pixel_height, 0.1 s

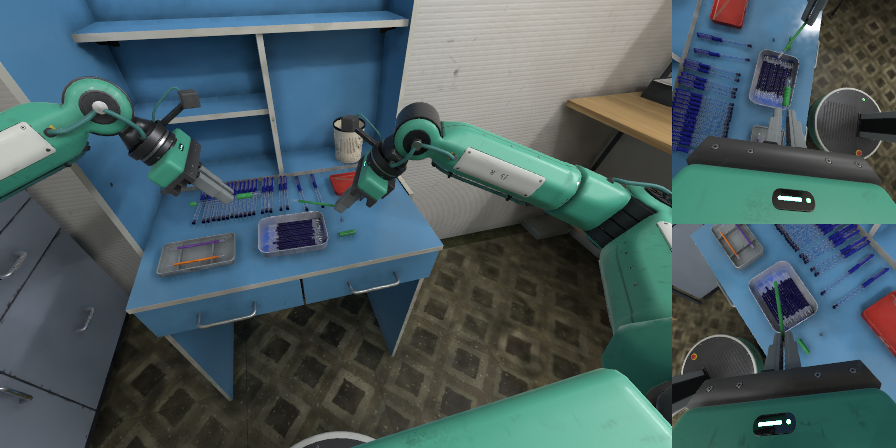R 12 373 439, -56 82 11, 20 1 98, 4. L -207 321 408, 54 83 14, 26 0 -97, 8. Base. Camera 497, 0 70 72, 100 0 0

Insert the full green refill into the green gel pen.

R349200130500500500496 L247197149501500500493 B500500500
